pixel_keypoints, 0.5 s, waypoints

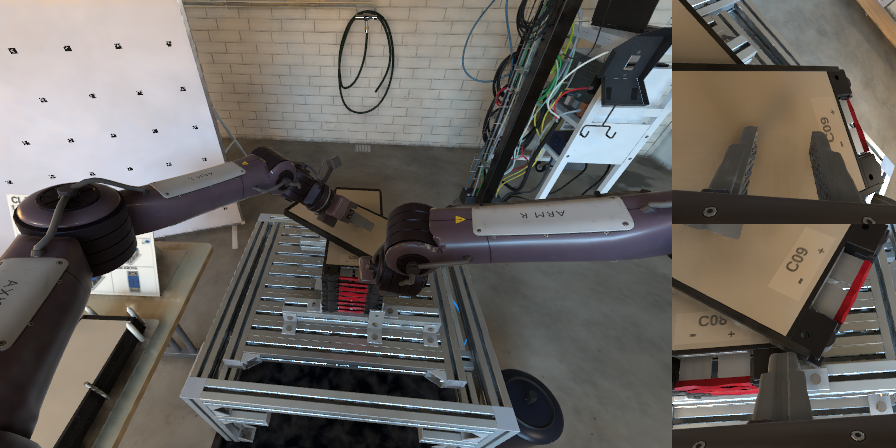R 103 104 632, 4 17 98, 100 6 -5, 0. L 66 -1 712, 75 41 52, 47 21 -86, 40. Base. Camera 722, 0 -74 -67

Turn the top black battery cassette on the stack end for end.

R586534584567540569579541568 L488470509532508504517499512 B500500500
